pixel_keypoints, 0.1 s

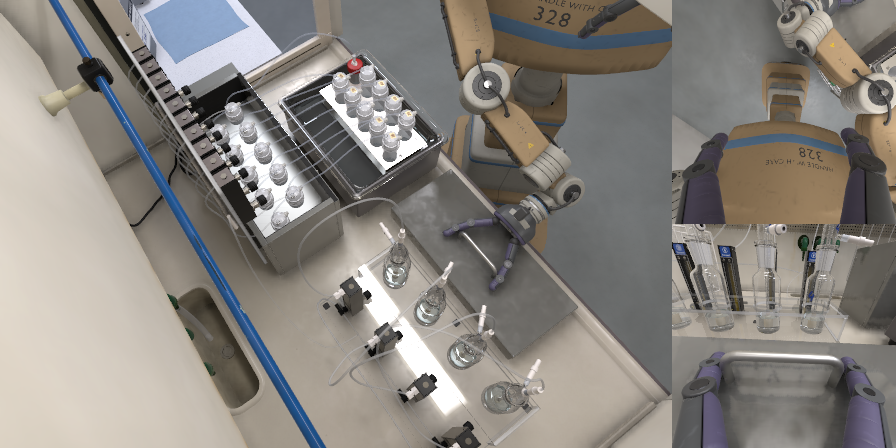R 290 72 999, -78 62 9, -56 -75 36, 126, tips 0 -74 146, 0 74 147. L 489 -317 767, 10 21 97, -99 -4 11, 126, tips 0 75 146, 0 -74 147. Camera 1016, -7 -40 -92

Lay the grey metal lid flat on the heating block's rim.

R679496500655587501613512499t500505500i500495500 L839139500
